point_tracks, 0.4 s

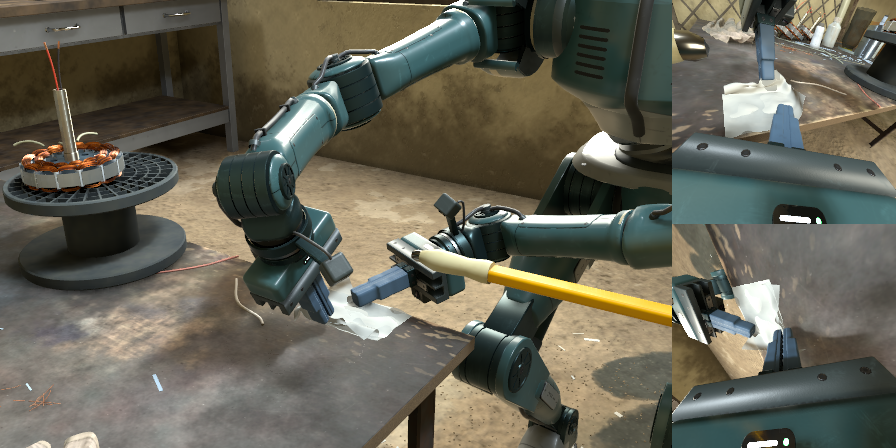R -18 101 809, 29 66 69, -51 72 -48, 2. L 34 91 877, -87 36 -33, -45 -32 83, 0. Camera 432, -2 -92 -38
0: (285.2, 242.8, 0.726)
1: (324.4, 301.6, 0.814)
2: (314.8, 315.8, 0.803)
10: (438.8, 258.2, 0.917)
11: (357.7, 290.9, 0.886)
12: (365.3, 297.3, 0.869)

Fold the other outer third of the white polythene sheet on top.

0: (317.4, 204.5, 0.758)
1: (331.4, 291.3, 0.821)
2: (321.3, 299.7, 0.807)
10: (438.9, 259.1, 0.917)
11: (358.0, 292.2, 0.887)
12: (365.7, 298.7, 0.869)
